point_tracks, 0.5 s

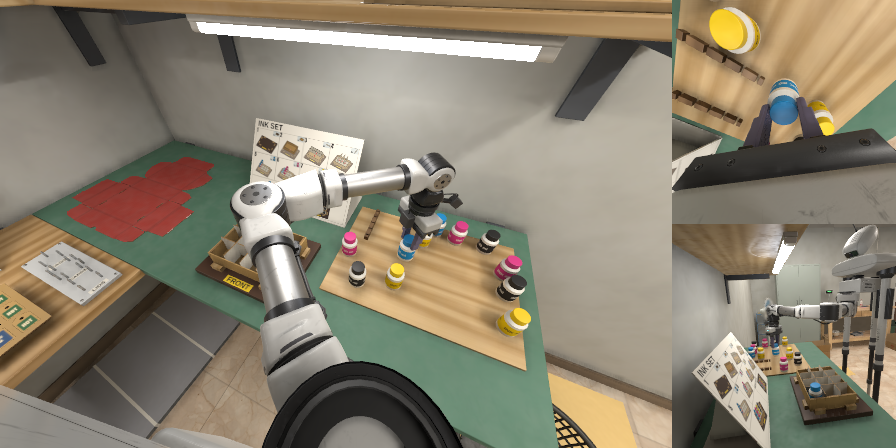R 207 45 671, -1 69 72, 37 67 -64, 35. Base. Head 14 46. Camera 625, 0 -70 -72
0: (420.3, 207.4, 0.585)
1: (403.6, 232.3, 0.689)
2: (414.8, 246.4, 0.653)
base: (0.000, 0.000, 0.000)
head: (0.240, 0.799)

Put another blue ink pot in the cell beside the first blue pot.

0: (401.5, 175.8, 0.526)
1: (386.9, 209.0, 0.628)
2: (396.9, 221.6, 0.596)
